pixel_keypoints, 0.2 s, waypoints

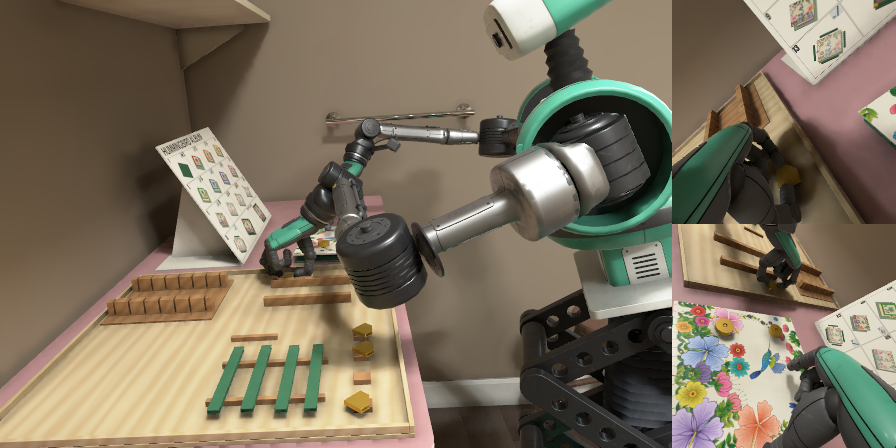R 24 -9 1330, 8 96 26, -74 24 -64, 72, tips 15 -12 123, 16 106 124, 6 43 75, -10 40 67, -22 39 60. L -92 107 1088, 1 96 26, 99 2 -11, 11, tips 17 -28 106, 18 -64 108, 6 -45 65, -10 -42 58, -21 -41 52. Base. Camera 385, -7 -96 -26

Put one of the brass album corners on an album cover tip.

R505418500524487502494501498t500500500i500500500m500500501r500500501l500500500 L449490500456580500447580499t500496498i501507497m500500498r500499498l500499499 B500500500
